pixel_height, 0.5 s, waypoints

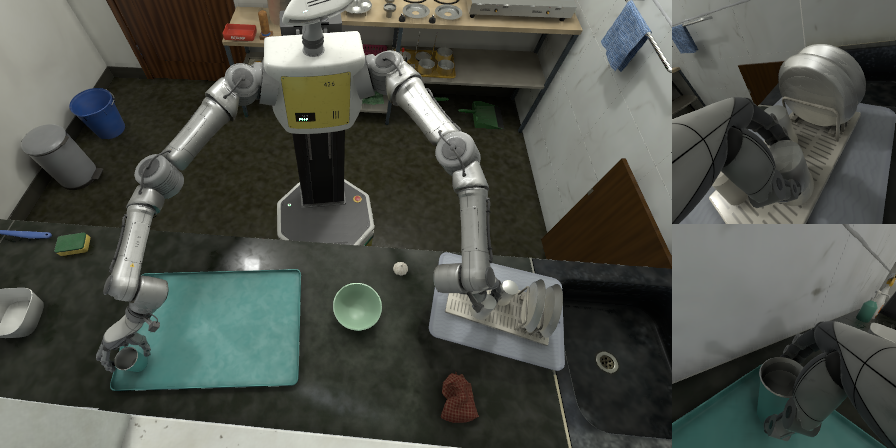R -597 1074 201, -1 90 -43, -90 -19 -38, 72, tips 11 7 134, 25 95 136, 6 95 136, -11 44 71. L 441 1056 356, 26 92 -28, -82 6 -57, 44, tips 13 -20 134, 26 -78 135, 7 -80 136, -11 -46 60. Base. Camera 1137, -1 86 52, 100 1 0

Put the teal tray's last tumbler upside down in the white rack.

R128359063500500500467t503515501i500485500m500484500r500500500 L485302080500500500503t500502500i500498500m500498500r500501501 B500500500
